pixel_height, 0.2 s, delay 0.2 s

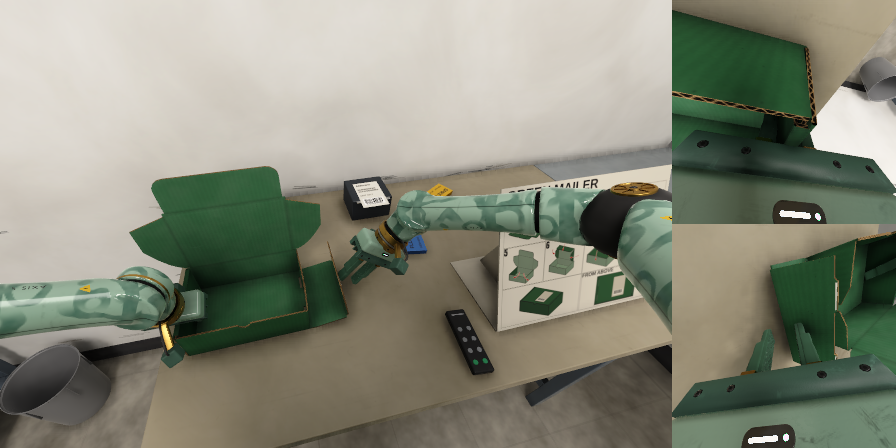R 31 522 385, -60 78 -14, -76 -62 -19, 30. L -307 550 299, -9 93 36, -97 0 -23, 15. Base. Camera 570, 0 68 73, 100 0 0

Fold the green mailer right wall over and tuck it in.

R340270072501500495539 L192318012502500501500 B500500500
